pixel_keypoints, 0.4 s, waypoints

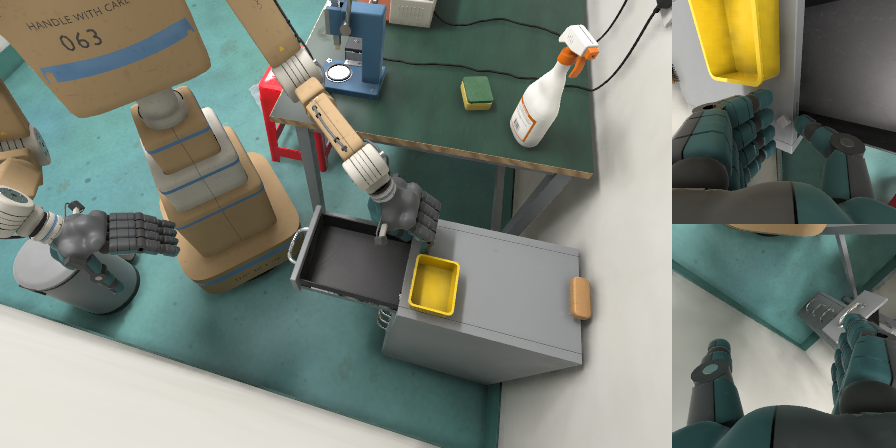R -460 88 825, 52 42 75, 75 -64 -16, 156, tips 0 -96 181, 43 93 184, 14 93 184, -14 93 184, -43 93 184. L 201 24 891, 53 52 67, -80 6 60, 28, tips 0 29 181, 43 -25 183, 14 -25 183, -14 -25 183, -43 -25 183. Camera 1448, -5 -47 -88

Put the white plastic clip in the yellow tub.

R251525500t500500500i500500500m500500500r500500500l500500500 L557479518569517514584516519t500500500i500500500m500500500r500500500l500500500
